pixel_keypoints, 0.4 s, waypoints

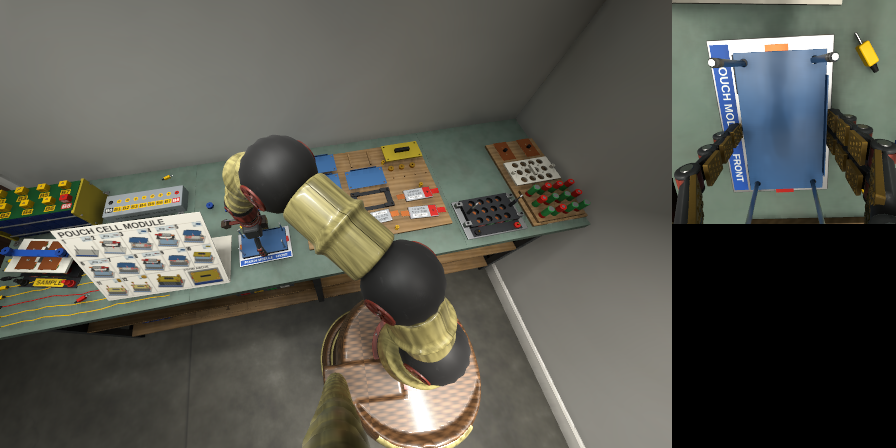R -277 64 983, -1 45 89, -21 -87 44, 98. Camera 942, 0 -45 -89

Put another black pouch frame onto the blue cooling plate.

R411484407423534413421485423
